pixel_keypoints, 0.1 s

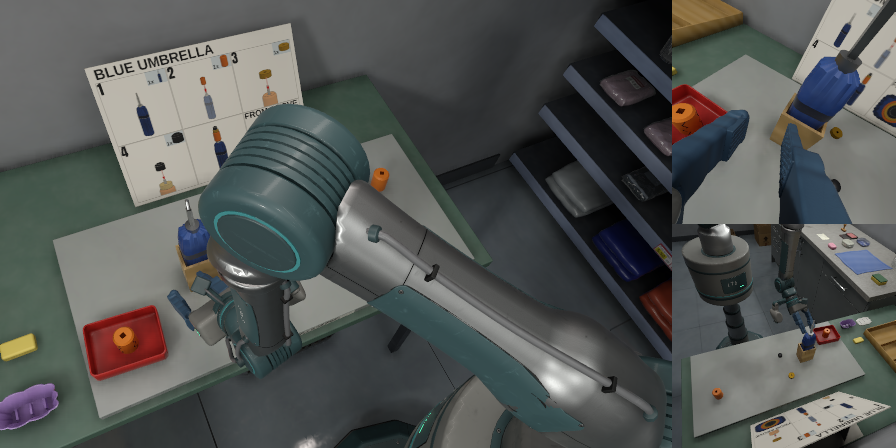R -236 103 932, -56 -24 79, 75 -54 37, 41. Base. Camera 1015, 12 -51 -85

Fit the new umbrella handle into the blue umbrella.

R427600523390572529419548524 B500500500
